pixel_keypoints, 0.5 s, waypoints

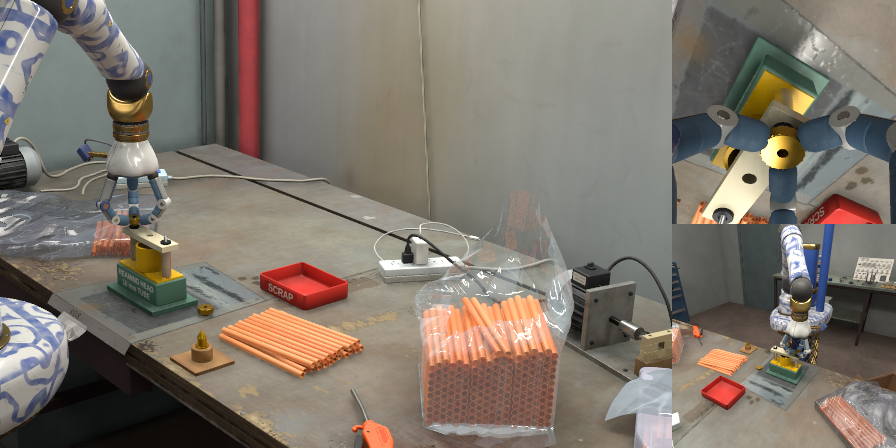R -345 -1 1855, -2 95 31, 75 -19 63, 20, tips 0 -18 132, 15 9 132, -16 9 132. Base. Camera 718, 2 -95 -32

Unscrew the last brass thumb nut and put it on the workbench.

R297395500300500501298493499t500505497i492494494m509496494
